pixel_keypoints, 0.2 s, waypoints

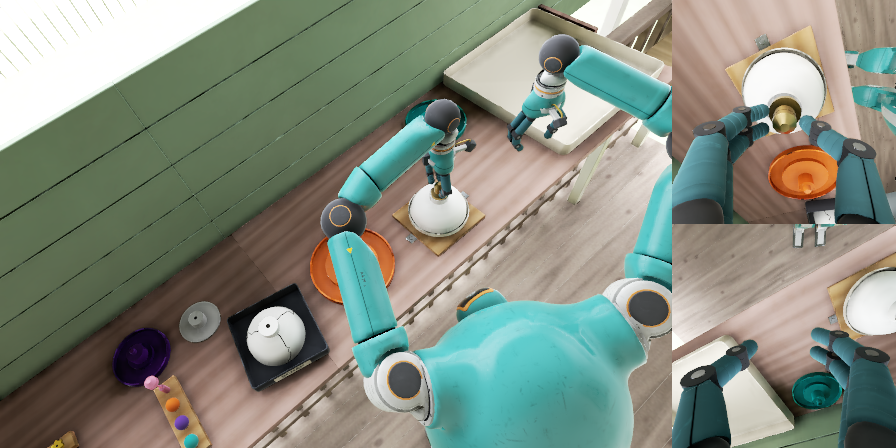R 471 -206 1065, 15 53 83, -96 29 -1, 59, tips 0 -39 146, 12 38 147, -12 37 147. L 259 -97 1121, 16 54 83, 21 80 -56, 33, tips 0 26 145, 12 -24 147, -12 -24 147. Base. Camera 2051, -16 -54 -83

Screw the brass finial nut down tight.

R706313499712362499678377499t500500500i500500500m500500500 L603394500611451499593432500t500500500i500499500m500500500
